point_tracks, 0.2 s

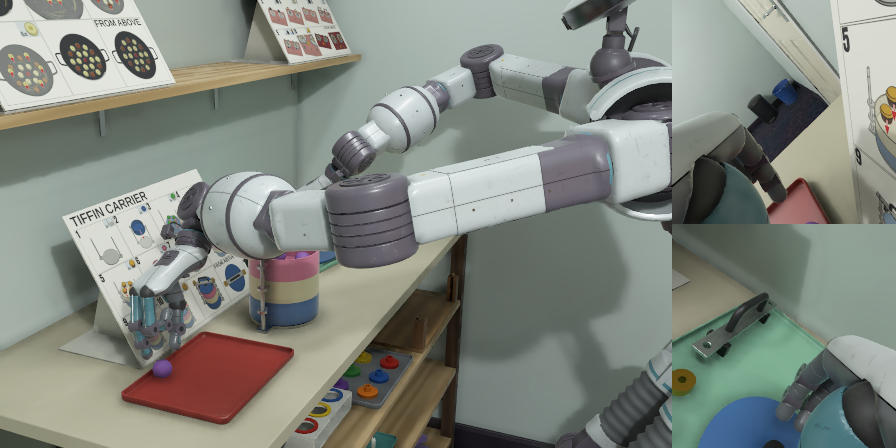R -73 32 1860, -1 96 29, -92 -12 38, 51, tips 21 22 153, 30 93 155, 6 93 155. L -300 204 1261, 4 100 5, 49 -6 87, 26, tips 21 -26 153, 22 -91 155, 8 -54 93. Base. Camera 635, 1 -96 -29
0: (306.0, 189.7, 1.826)
1: (318.7, 237.6, 1.847)
2: (293.6, 234.0, 1.874)
3: (0.021, 0.022, 0.153)
4: (0.030, 0.093, 0.155)
5: (0.006, 0.093, 0.155)
10: (155.9, 272.7, 1.255)
11: (169.1, 339.6, 1.281)
12: (150.2, 345.1, 1.241)
13: (0.021, -0.026, 0.153)
14: (0.022, -0.091, 0.155)
15: (0.008, -0.054, 0.093)
base: (0.000, 0.000, 0.000)

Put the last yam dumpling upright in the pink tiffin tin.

0: (306.1, 189.6, 1.826)
1: (318.8, 237.5, 1.847)
2: (293.8, 233.9, 1.874)
3: (0.021, 0.023, 0.153)
10: (156.6, 275.1, 1.257)
11: (169.6, 341.9, 1.283)
12: (150.9, 347.4, 1.242)
13: (0.021, -0.025, 0.153)
14: (0.022, -0.090, 0.154)
15: (0.008, -0.055, 0.092)
